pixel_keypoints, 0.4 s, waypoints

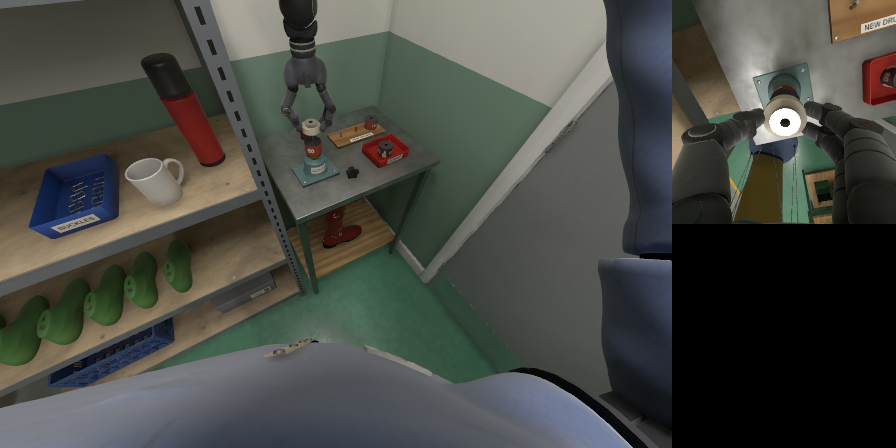R -78 -306 682, 0 58 81, 98 -15 10, 47, tips 0 -35 176, 15 34 178, -15 35 178. Base. Camera 1397, 0 -58 -82

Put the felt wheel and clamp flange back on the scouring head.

R470296526466359524482356521t500514496i500490498m500489498 B500500500
